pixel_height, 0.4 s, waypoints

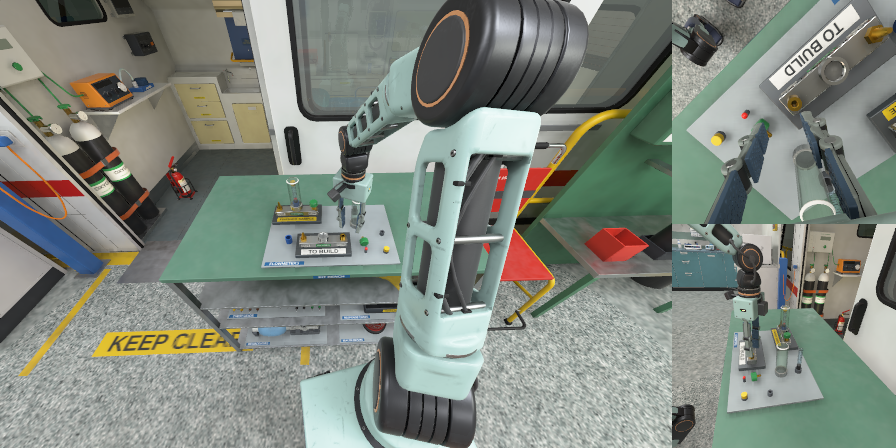R 47 513 509, 1 100 1, -91 0 41, 44. Camera 629, 0 71 70, 100 0 0

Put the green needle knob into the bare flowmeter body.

R353227107512545505504
